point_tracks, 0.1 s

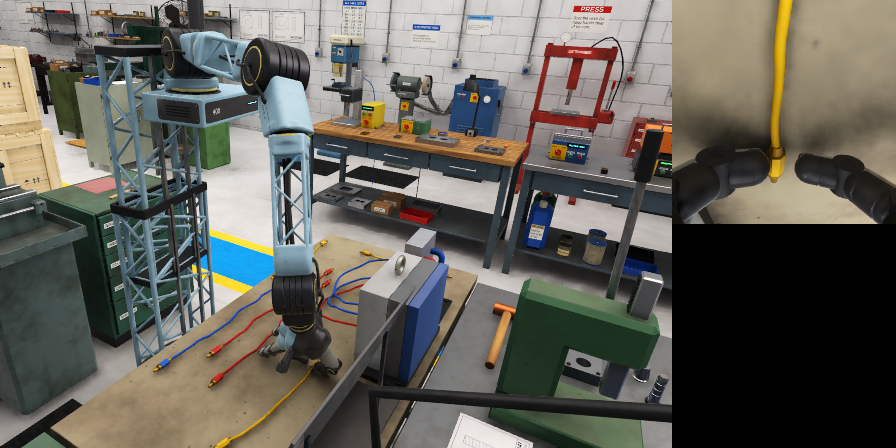R -59 337 1060, 7 72 69, -86 -30 41, 17, tips 0 -23 157, 30 121 161, 0 18 159, -30 123 158. Base. Camera 746, 5 -92 -40
0: (304.2, 336.4, 0.977)
1: (316.9, 367.2, 1.052)
2: (303.8, 360.5, 1.067)
3: (0.000, -0.023, 0.157)
4: (0.030, 0.121, 0.161)
5: (0.000, 0.018, 0.159)
6: (-0.030, 0.123, 0.158)
base: (0.000, 0.000, 0.000)

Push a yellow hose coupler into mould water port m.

0: (303.8, 338.2, 0.973)
1: (316.1, 368.5, 1.050)
2: (301.5, 362.1, 1.063)
3: (0.000, -0.023, 0.158)
4: (0.030, 0.125, 0.157)
5: (0.000, 0.020, 0.160)
6: (-0.030, 0.125, 0.157)
